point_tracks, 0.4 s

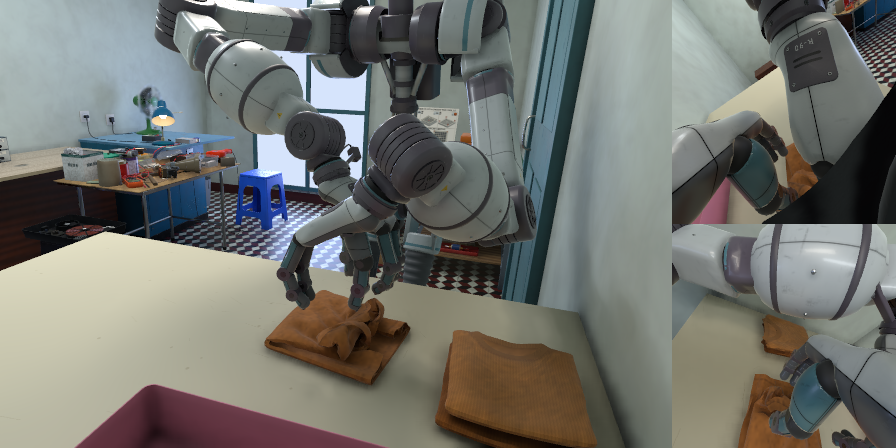R 54 86 771, -3 95 31, 70 25 -67, 56, tips 21 20 153, 30 96 155, 6 96 155. L -9 110 685, 1 95 30, 96 8 -27, 56, tips 21 -20 153, 30 -96 155, 5 -96 155. Base. Camera 1245, 3 -95 -31
0: (369.9, 205.9, 0.734)
1: (350.2, 265.6, 0.797)
2: (382.7, 279.7, 0.746)
3: (0.021, 0.020, 0.153)
4: (0.030, 0.096, 0.155)
5: (0.006, 0.096, 0.155)
10: (328.1, 219.6, 0.649)
11: (353.1, 297.1, 0.675)
12: (306.2, 291.2, 0.695)
13: (0.021, -0.020, 0.153)
14: (0.030, -0.096, 0.155)
15: (0.005, -0.096, 0.155)
base: (0.000, 0.000, 0.000)

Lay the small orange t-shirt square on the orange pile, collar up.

0: (355.7, 198.3, 0.747)
1: (341.5, 256.5, 0.816)
2: (364.6, 272.1, 0.754)
5: (0.006, 0.097, 0.155)
10: (318.7, 211.7, 0.654)
11: (342.7, 288.8, 0.682)
12: (295.5, 283.4, 0.698)
15: (0.005, -0.096, 0.154)
